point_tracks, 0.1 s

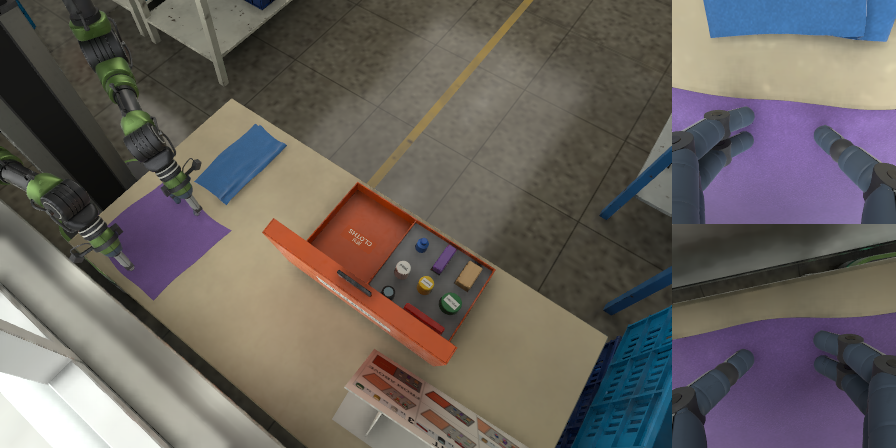R -568 91 1227, -3 46 89, -73 -62 29, 50, tips 0 -34 146, 12 33 147, -12 33 147. L -417 -56 1305, -3 45 89, 75 61 -28, 50, tips 0 34 145, 12 -33 146, -12 -33 147. Base. Camera 1964, 1 -46 -89
0: (102.2, 238.0, 1.120)
1: (128.9, 265.7, 1.217)
2: (113.2, 249.0, 1.237)
3: (0.000, -0.034, 0.146)
4: (0.012, 0.033, 0.147)
5: (-0.012, 0.033, 0.147)
10: (175.2, 180.8, 1.198)
11: (195.3, 210.7, 1.295)
12: (179.1, 196.0, 1.315)
13: (0.000, 0.034, 0.145)
14: (0.012, -0.033, 0.146)
15: (-0.012, -0.033, 0.147)
base: (0.000, 0.000, 0.000)

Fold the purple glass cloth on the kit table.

0: (103.5, 240.8, 1.128)
1: (130.4, 267.8, 1.226)
2: (114.7, 251.1, 1.246)
4: (0.012, 0.032, 0.147)
10: (176.4, 182.9, 1.207)
11: (196.4, 212.6, 1.304)
12: (180.1, 197.8, 1.324)
